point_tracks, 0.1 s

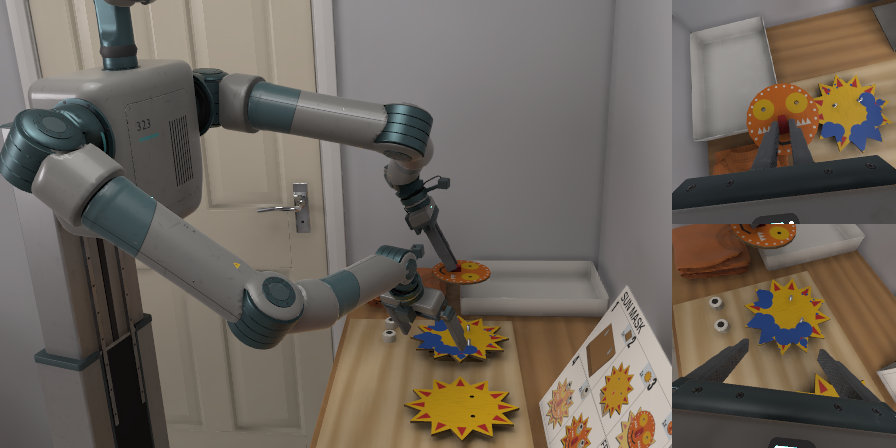R 210 241 1613, 38 63 68, 79 16 -59, 128. L 284 98 1846, 49 85 19, -22 33 -92, 19. Base. Camera 861, -5 -94 -33
0: (415.2, 304.0, 1.531)
1: (403.2, 326.2, 1.656)
2: (462.7, 343.3, 1.569)
10: (427.3, 221.2, 1.823)
11: (449.3, 265.5, 1.829)
12: (450.5, 259.6, 1.864)
base: (0.000, 0.000, 0.000)

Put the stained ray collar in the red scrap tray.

0: (417.1, 307.5, 1.540)
1: (405.0, 329.4, 1.666)
2: (464.3, 346.6, 1.579)
10: (427.3, 221.3, 1.823)
11: (449.4, 265.0, 1.831)
12: (450.4, 260.0, 1.861)
